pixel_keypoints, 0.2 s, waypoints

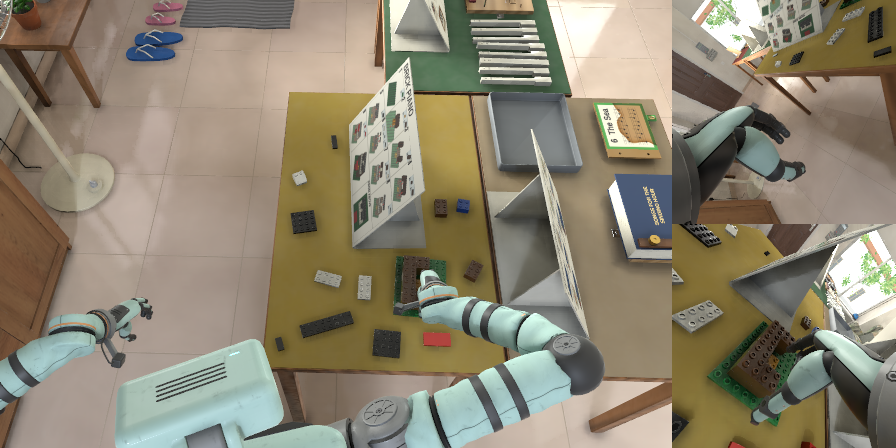R 204 165 1261, -2 50 86, 14 -85 50, 61, tips 12 -11 103, 13 89 104, 5 37 63. L -420 218 1148, 0 52 86, -38 79 -48, 39, tips 12 -13 104, 18 -65 105, 3 -65 105. Base. Camera 2014, 0 -52 -86

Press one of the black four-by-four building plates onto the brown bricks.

R572561496564615498566575494t501508501i500492501m500500500 L285617500296670499313630501t500500500i500499500m500499500 B500501499
